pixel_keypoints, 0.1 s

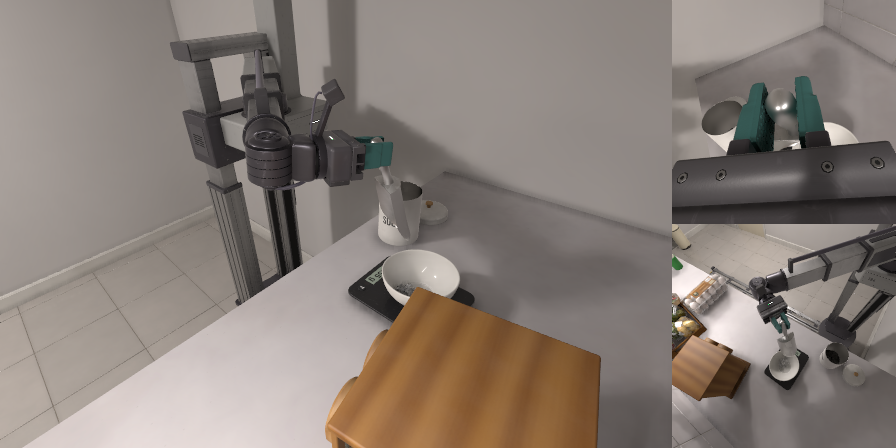R 73 -120 577, 93 -14 33, 35 48 -80, 22. Base. Camera 550, -4 -83 -55

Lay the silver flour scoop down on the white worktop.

R476402539534404549540409581 B500500500
